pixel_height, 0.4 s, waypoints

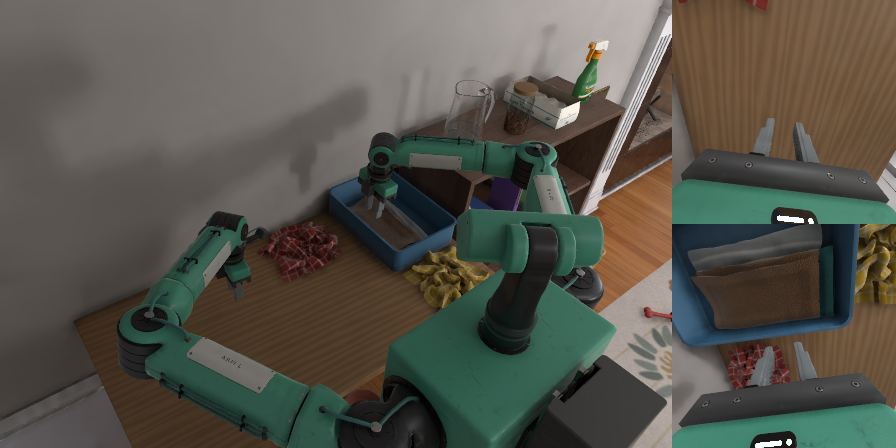R 144 994 1194, -4 100 4, 60 6 -79, 30. L -211 1039 916, 0 100 0, 52 0 -86, 28. Base. Camera 1158, 3 66 75, 100 -4 0

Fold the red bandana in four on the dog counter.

R360212159499499499496 L256277115500494500500 B500500500
